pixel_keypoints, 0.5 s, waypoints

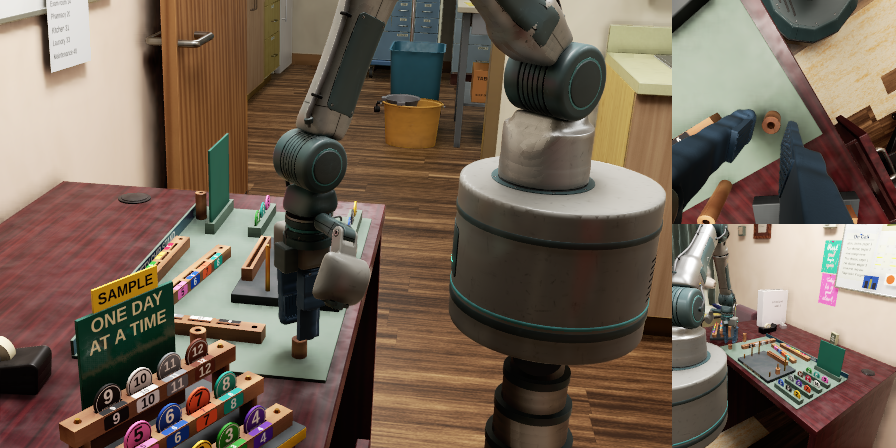R -43 149 1208, -3 94 34, 54 31 -79, 32. Base. Camera 616, 3 -94 -35

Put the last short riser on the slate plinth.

R469572514458675513476698513 B500500500
